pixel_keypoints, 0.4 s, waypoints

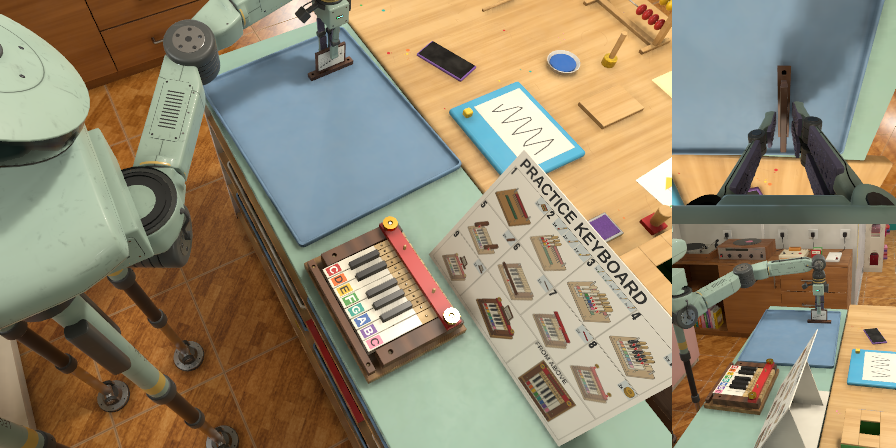R -13 -433 1340, 0 51 86, -51 -74 44, 20. Base. Camera 1012, 0 -51 -86

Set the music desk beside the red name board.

R493176502496242505492234498 B500500500
